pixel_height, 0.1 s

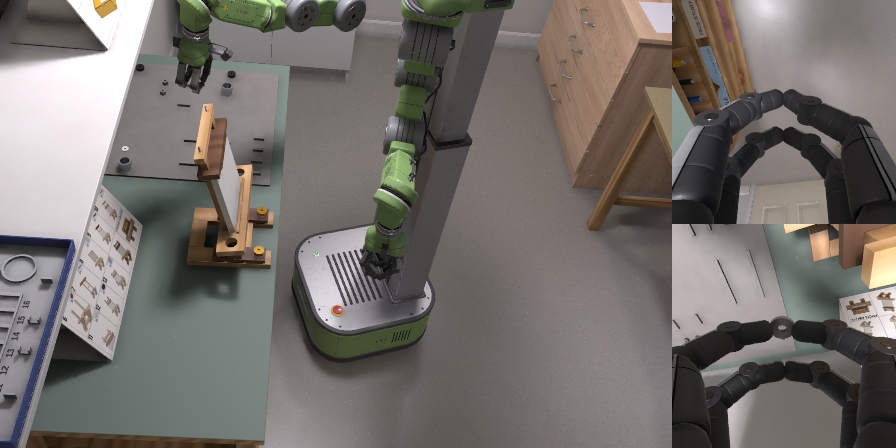R -235 1181 1444, -8 99 6, -22 4 -97, 12, tips 19 -15 131, 18 13 131, -18 6 130, -18 -6 130. L 238 1372 1052, 0 100 0, 98 0 -18, 0, tips 19 5 146, 18 -8 146, -18 -7 146, -18 6 146. Base. Camera 1579, 7 76 65, 100 -10 0

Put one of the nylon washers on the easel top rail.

R193089424497486495488t499504497i500494497m500496498r500503498 L378268206t500497499i500504498m500503498r500497498 B500500500
